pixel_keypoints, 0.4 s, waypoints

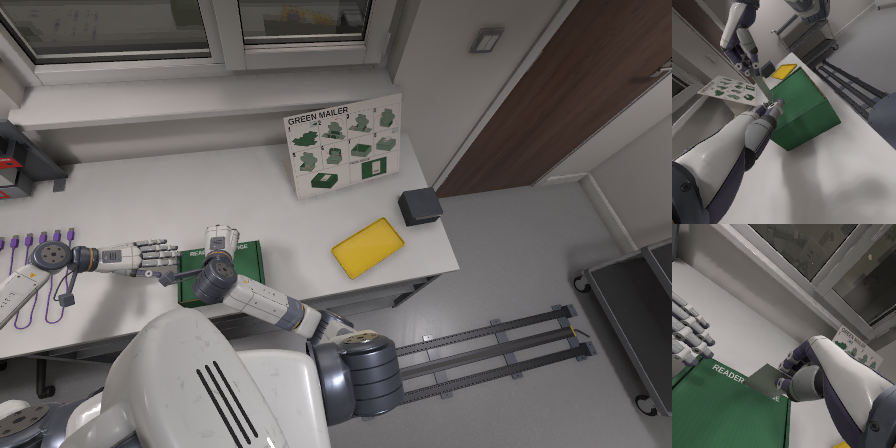R -315 57 898, -17 19 97, -12 -98 17, 0, tips 15 42 124, 21 52 125, 4 54 125, -12 49 121, -28 51 109. L -534 134 934, 9 37 92, -95 30 -2, 30, tips 55 -104 74, 27 -144 97, 4 -154 102, -17 -145 97, -40 -123 85. Base. Camera 1793, 12 -43 -89

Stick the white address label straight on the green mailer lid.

R379548505386556506386545505t500510496i499493497m500496498r500500500l500500500 L282552500304572500319566500t500500500i500500500m499501500r500501501l500500500 B500500500
